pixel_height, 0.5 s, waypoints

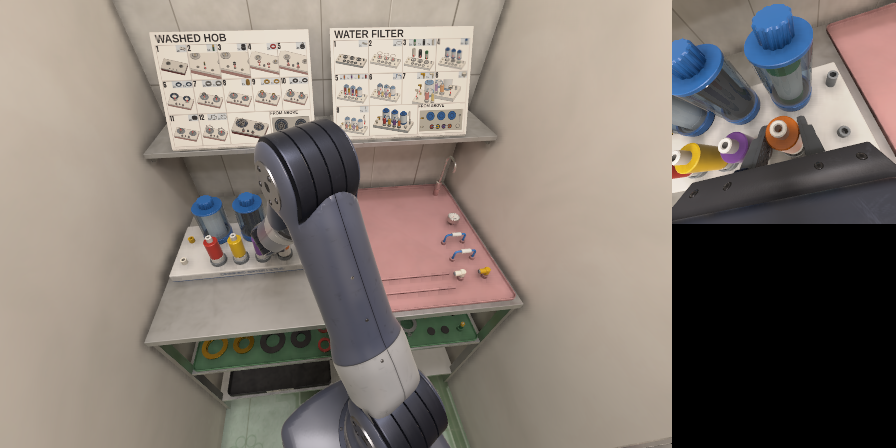R -167 606 569, -10 71 70, 99 -1 14, 39. Base. Camera 738, 0 70 71, 100 0 0

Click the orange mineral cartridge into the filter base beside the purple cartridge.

R281238112500500501490 B500500500
